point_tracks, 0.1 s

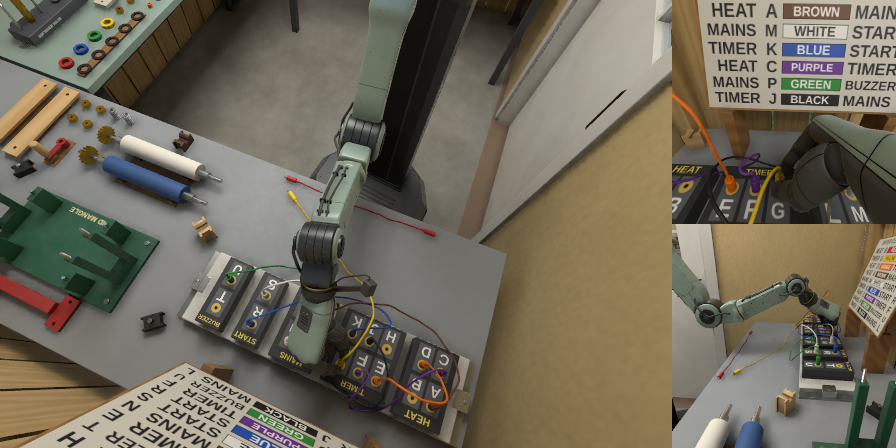R 5 275 696, 42 64 64, -62 72 -32, 1, tips 18 42 149, 21 69 151, 8 54 76, -14 51 67. Base. Camera 852, 2 -41 -91
0: (309.8, 334.3, 0.619)
1: (340.7, 356.2, 0.699)
2: (334.4, 364.9, 0.693)
3: (0.018, 0.042, 0.149)
4: (0.021, 0.069, 0.151)
5: (0.008, 0.054, 0.076)
6: (-0.014, 0.051, 0.067)
base: (0.000, 0.000, 0.000)

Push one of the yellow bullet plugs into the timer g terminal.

0: (309.4, 335.3, 0.622)
1: (340.4, 357.2, 0.702)
2: (334.2, 365.6, 0.696)
3: (0.021, 0.060, 0.143)
4: (0.024, 0.050, 0.144)
5: (0.008, 0.053, 0.076)
base: (0.000, 0.000, -0.001)
